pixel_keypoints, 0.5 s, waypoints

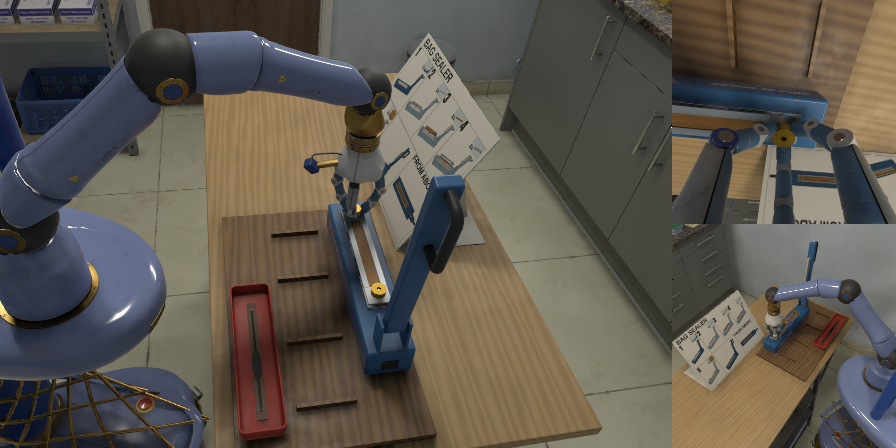R 35 -30 1081, -7 73 68, 23 -66 72, 19, tips 0 -18 146, 15 8 146, -15 8 146. Base. Camera 818, 7 -73 -68

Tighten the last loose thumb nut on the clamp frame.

R523399500511476510523473489t500516492i480490488m519488488 B500500500
